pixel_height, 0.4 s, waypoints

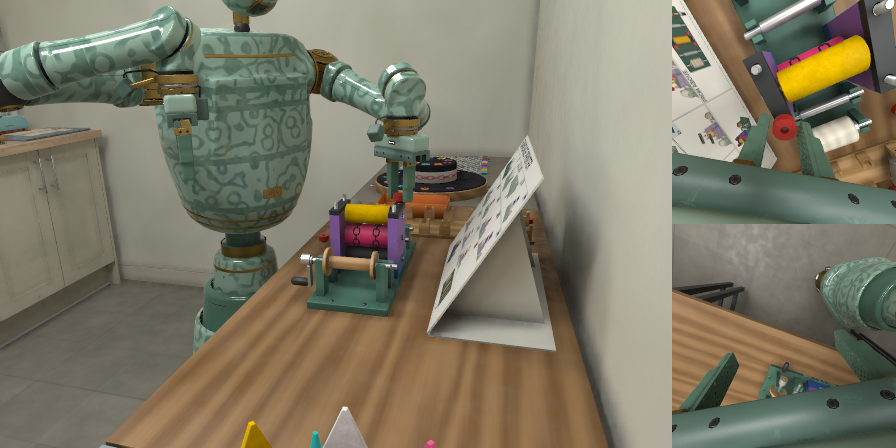R -260 164 867, 0 100 0, -31 0 95, 110. L 123 258 1007, 0 100 0, -59 0 81, 32. Base. Camera 424, -1 30 95, 100 3 0

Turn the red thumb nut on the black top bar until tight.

R186165260 L399193167500407500507 B500500500
